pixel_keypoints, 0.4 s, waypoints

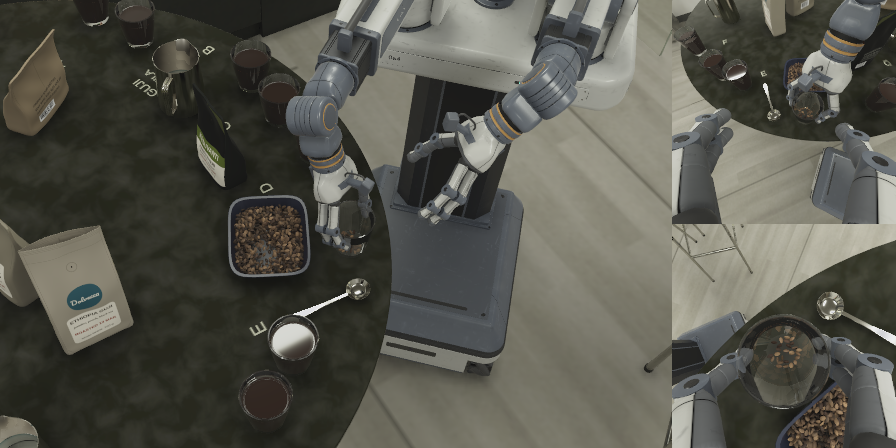R 29 4 1515, 27 72 64, -56 66 -50, 66, tips 0 -44 145, 12 39 146, -12 40 146. L 139 -64 1363, -69 54 48, -12 -74 66, 116, tips 0 67 146, 12 -66 147, -12 -66 147. Camera 1297, 4 -58 -81

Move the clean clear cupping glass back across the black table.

R497423497526480495505519500t500513499i500486498m500485498 L643374500578393501594488499t500500500i500499500m500500500
